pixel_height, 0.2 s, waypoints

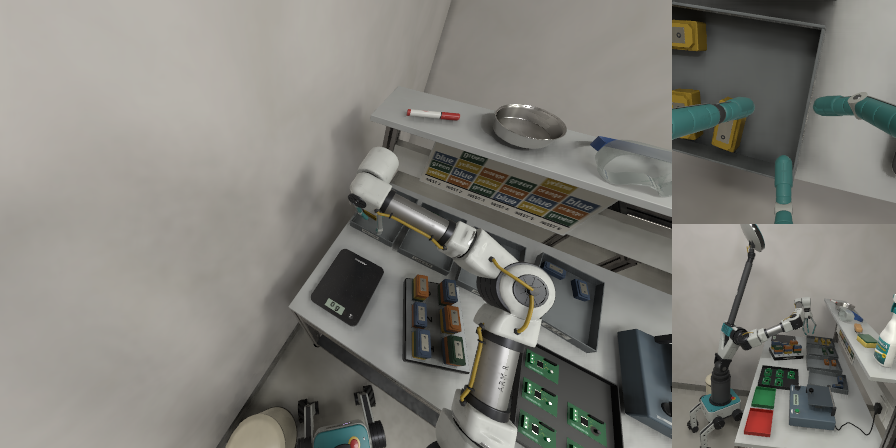R 138 643 460, 14 97 18, -80 22 -56, 55, tips 0 -34 199, 29 17 200, -29 17 200. Base. Camera 737, 0 82 57, 100 0 0

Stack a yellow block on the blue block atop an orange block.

R373209067505481497499t500499500i500500500m500500500 B500500500
